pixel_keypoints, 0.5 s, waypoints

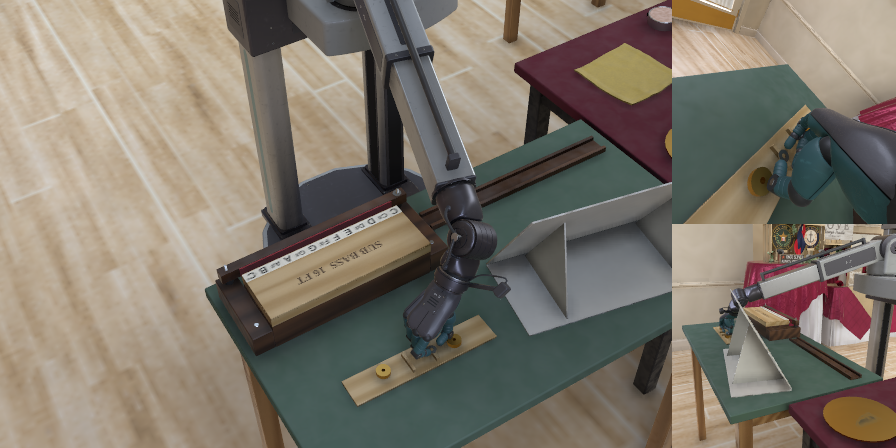R 179 233 1614, 5 70 71, -73 51 -45, 5, tips 18 30 104, 18 65 105, 7 36 87, -8 32 78, -18 32 70. Base. Camera 1334, -7 -70 -71

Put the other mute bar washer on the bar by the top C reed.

R596626502598683501591693503t500500500i500500500m500500499r500500500l500500500 B500500500
